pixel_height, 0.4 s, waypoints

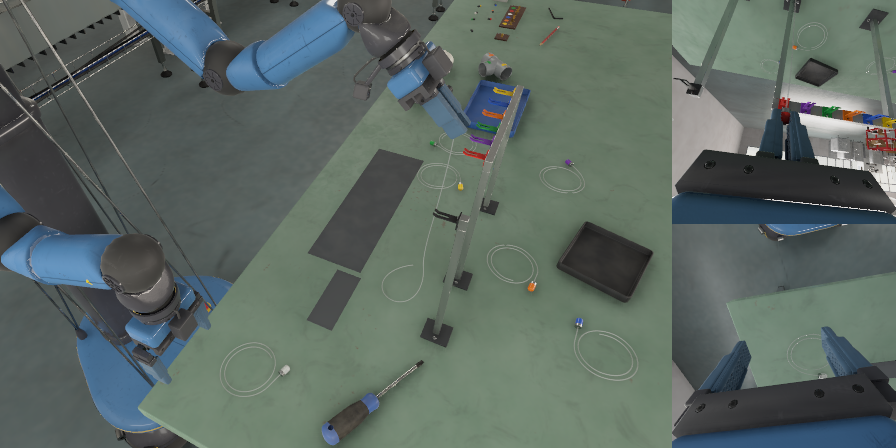R -272 677 361, 0 100 0, 42 0 91, 94. L 172 421 592, 63 71 -31, 44 0 90, 11. Camera 766, -2 73 68, 100 3 0

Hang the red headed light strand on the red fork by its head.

R181346090 L465134330501500501489
